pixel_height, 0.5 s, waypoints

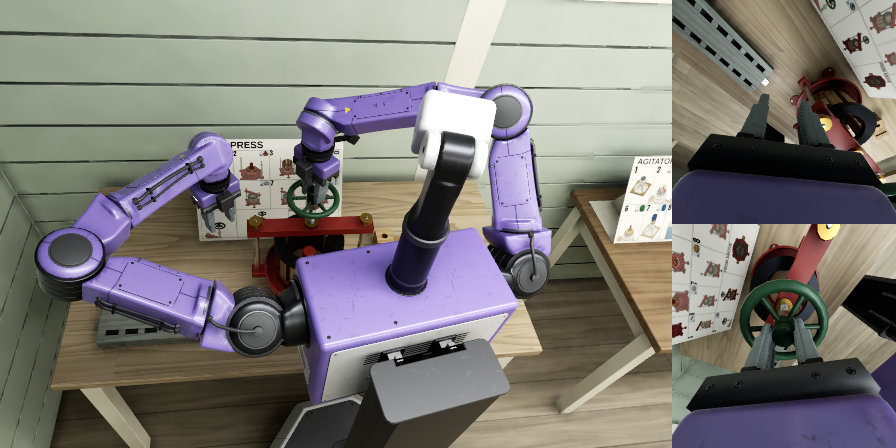R 27 827 753, 0 100 0, 70 1 -72, 30. L -183 897 714, 0 100 0, 74 0 67, 41. Base. Camera 1198, 7 78 63, 100 -9 0

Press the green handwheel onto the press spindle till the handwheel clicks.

R313192368500501500490 L219219300500500500500 B500500500
